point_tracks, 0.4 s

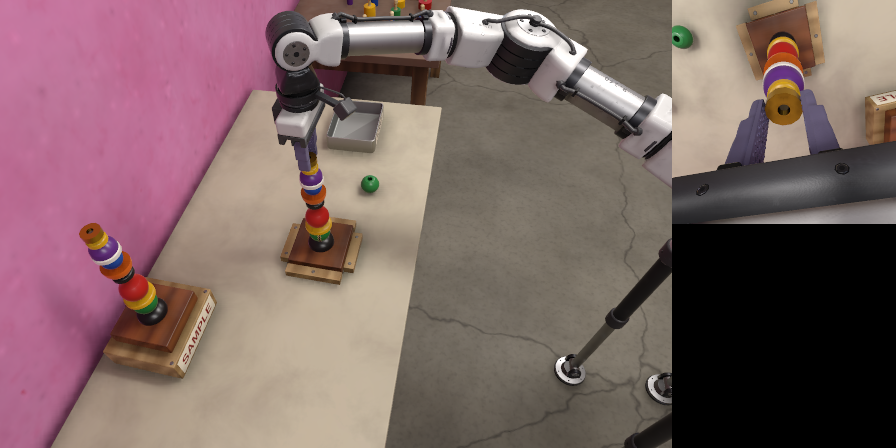R -51 -120 850, 6 63 78, -27 76 -59, 30. Base. Camera 1612, -7 -62 -78
0: (298.9, 100.5, 0.757)
1: (311.0, 146.6, 0.865)
2: (302.5, 165.5, 0.835)
base: (0.000, 0.000, 0.000)

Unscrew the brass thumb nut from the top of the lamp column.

0: (299.0, 99.9, 0.758)
1: (303.8, 152.2, 0.857)
2: (310.5, 158.4, 0.845)
